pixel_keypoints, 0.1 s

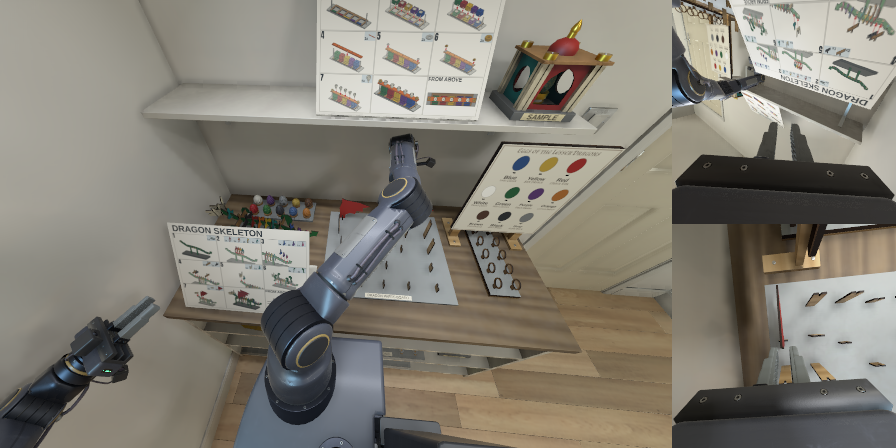R 278 -108 877, 30 64 71, -9 76 -64, 16. L -410 180 490, 61 -68 40, -77 -42 47, 18. Base. Head -86 49. Camera 761, 0 -65 -76

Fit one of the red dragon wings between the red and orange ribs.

R571422507573454506574463506 L256696500 B500500500 E500500
